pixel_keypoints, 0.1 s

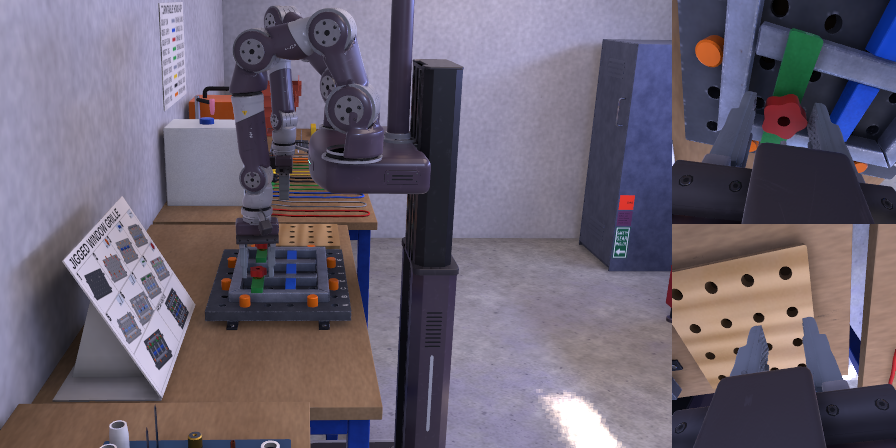R -155 -90 2228, -2 96 29, -4 -29 96, 35. L -180 108 1709, -2 96 29, 99 -2 13, 50. Base. Camera 692, 2 -96 -29

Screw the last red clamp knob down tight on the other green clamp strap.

R448395500448457500448450500 L421491499446565501397566498 B500500500
